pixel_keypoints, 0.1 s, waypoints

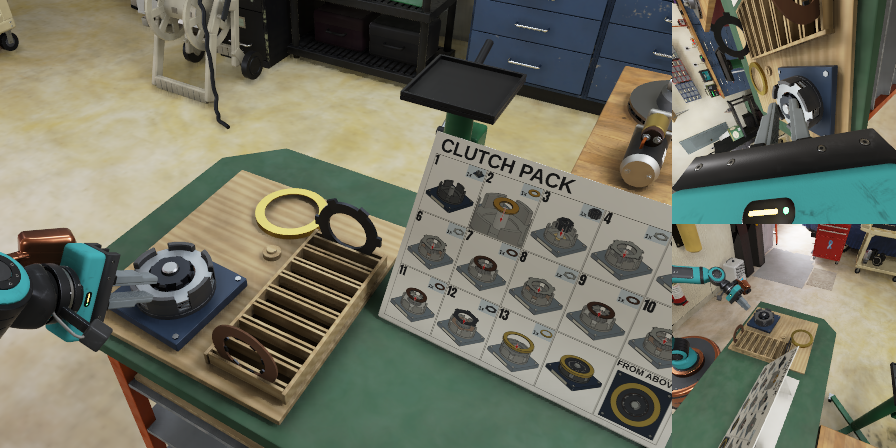R -261 86 809, 49 4 87, -28 95 11, 15. Base. Camera 1629, -1 -76 -65

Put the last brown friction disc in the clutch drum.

R257574477333582483322619474
